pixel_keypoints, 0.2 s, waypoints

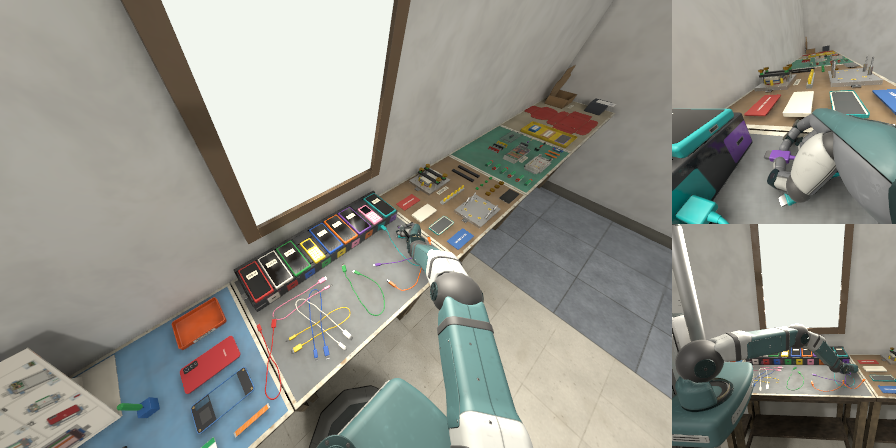R 309 24 1063, -43 -6 90, 82 -43 37, 4, tips 19 33 107, 21 58 109, 6 44 62. Base. Head 52 50. Camera 826, 0 -64 -76

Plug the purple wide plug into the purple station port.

R583509503563507505564505500t501517491i501483489m500501501 B500500500
